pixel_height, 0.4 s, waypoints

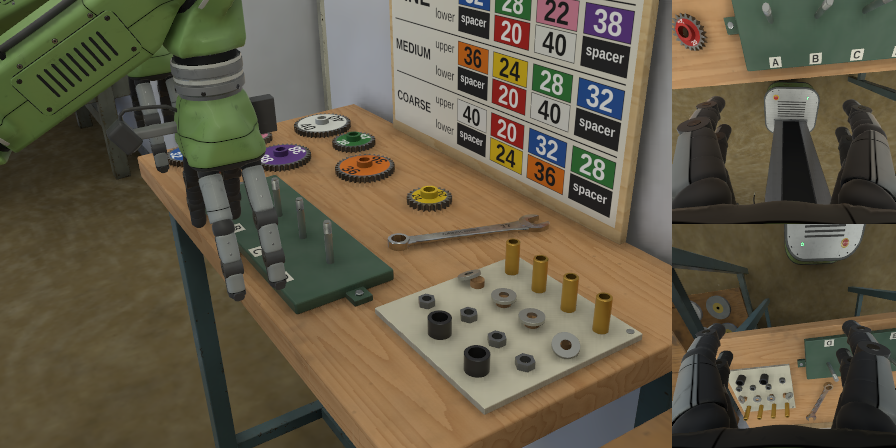R -119 329 595, 0 100 0, -38 0 93, 126, tips 18 -74 147, 18 74 147, -18 74 147, -18 -74 147. L -244 329 882, 0 100 0, 38 0 -93, 126, tips 18 74 147, 18 -74 147, -18 -74 147, -18 74 147. Base. Camera 466, -3 47 88, 100 7 0

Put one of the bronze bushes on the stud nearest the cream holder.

R230241138 L162139138 B509500506
